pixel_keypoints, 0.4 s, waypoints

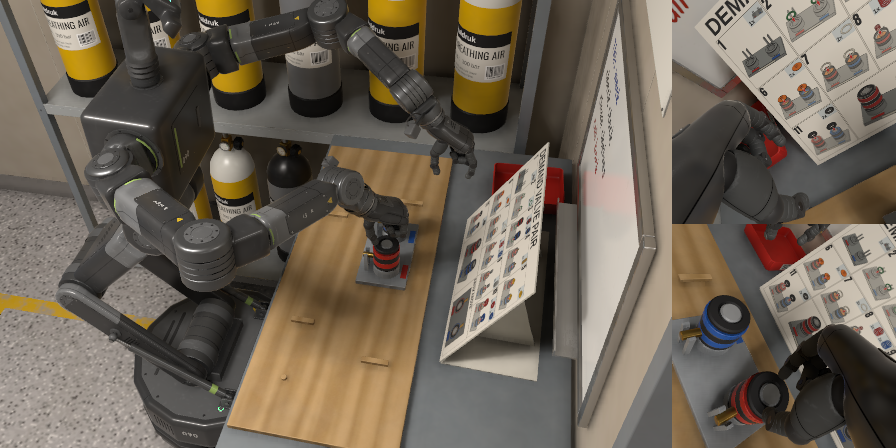R 107 26 1524, 5 71 70, 92 -30 24, 20, tips 15 21 124, 15 70 125, 6 43 74, -10 40 66, -21 39 59. L 264 -118 1610, 4 70 71, -97 -14 18, 36, tips 15 -12 124, 15 -82 125, 6 -44 74, -10 -40 66, -21 -39 59. Base. Camera 2049, -5 -71 -70

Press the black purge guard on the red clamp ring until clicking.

R549459504541525504556517503t500502500i500498500m500500500r500500500l500500499 L619358500605419500626423500t500500500i500500500m500500500r500500499l500500500 B500500500
